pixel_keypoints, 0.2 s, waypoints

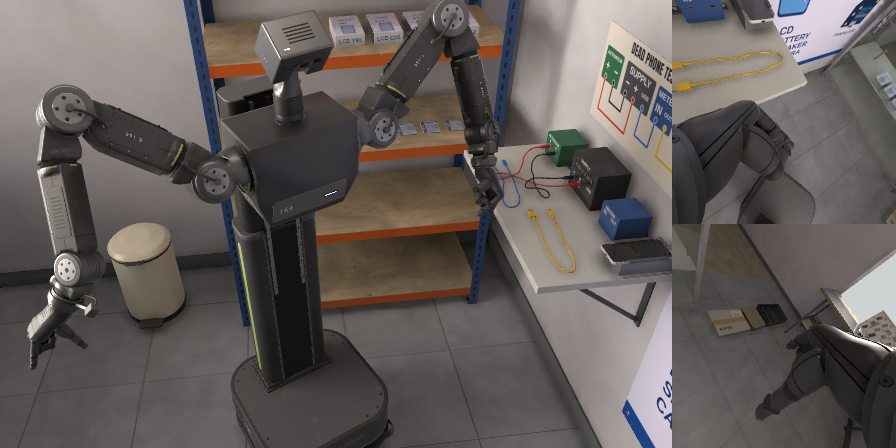R -554 260 1211, 4 80 60, -86 34 -39, 60, tips 13 -11 103, 13 87 104, 5 37 62, -8 34 56, -18 32 50. L 359 -29 1526, -52 84 -13, -81 -54 -23, 0, tips 18 -37 68, 15 -40 105, 5 -37 63, -8 -33 56, -19 -32 50. Base. Camera 1026, -4 -80 -60

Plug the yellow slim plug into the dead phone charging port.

Rt500500500i501501500m500500501r500500500l500500500 L664422500t500500500i500500500m500500500r500500500l500500501 B510497556
